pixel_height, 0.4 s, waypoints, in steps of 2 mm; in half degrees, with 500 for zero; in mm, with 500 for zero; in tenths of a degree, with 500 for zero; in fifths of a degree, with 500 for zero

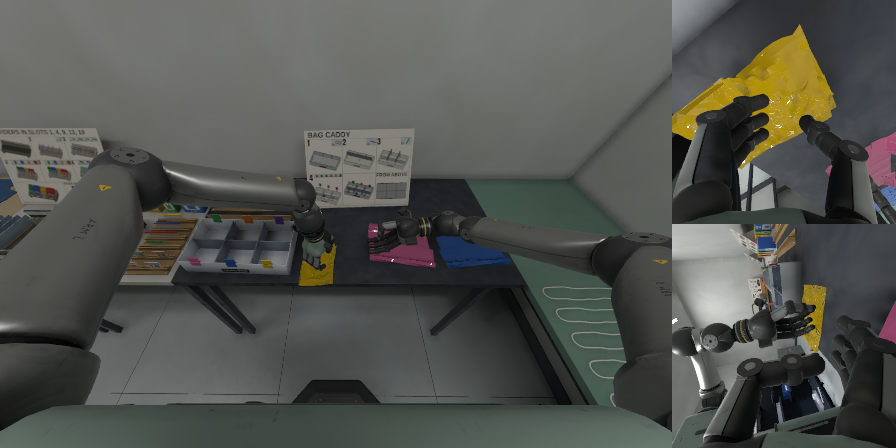R 109 557 443, -98 21 0, 21 98 0, 20, tips 0 27 111, 23 65 147, 0 65 147, -23 66 147. L -45 648 419, 11 98 14, 62 -18 76, 35, tips 0 27 145, 23 -25 147, 0 -25 146, -23 -25 146. Base. Head 0 49. Camera 1431, 0 75 66, 100 0 0

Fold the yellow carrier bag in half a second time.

R364234436500500500501t500500500i500501500m500501500r500500500 L322252404503489495521t500511500i500488500m500487500r500487500 B500500500 E501500
